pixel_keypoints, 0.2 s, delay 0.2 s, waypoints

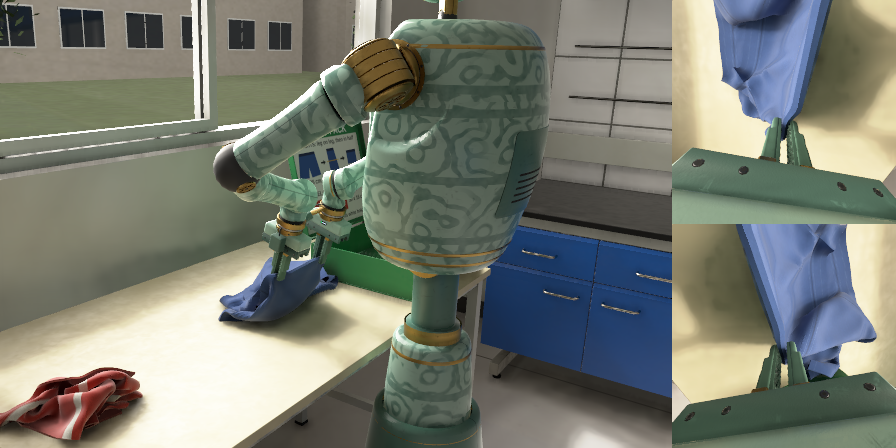R -43 87 1708, -24 89 40, -78 -42 47, 10. L -140 120 1581, -25 88 41, 78 43 -46, 9. Base. Camera 684, 3 -96 -27

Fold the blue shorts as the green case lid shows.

R503503495494566497487560495 L461526494453593496446586494 B500500500
